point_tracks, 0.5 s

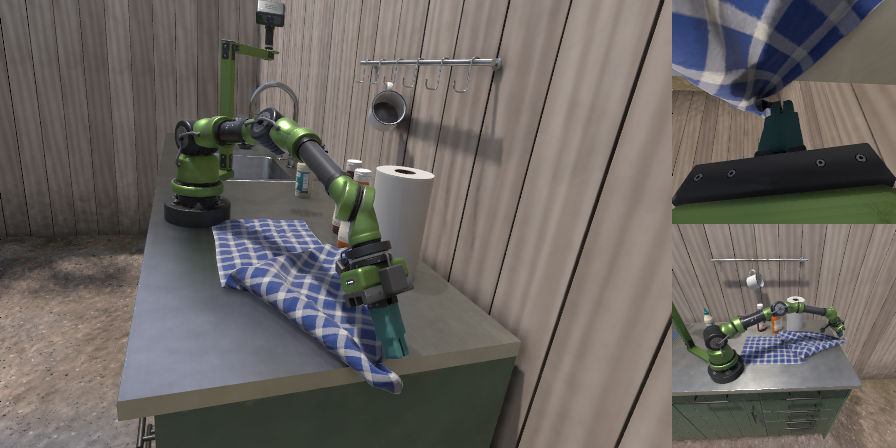R 84 178 587, 26 96 -13, 77 -12 62, 2. Camera 385, 11 -94 -32
0: (371.5, 265.9, 0.602)
1: (388.8, 350.0, 0.580)
2: (399.3, 345.2, 0.594)

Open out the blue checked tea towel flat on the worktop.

0: (371.5, 269.3, 0.603)
1: (379.9, 357.9, 0.567)
2: (408.5, 344.6, 0.605)
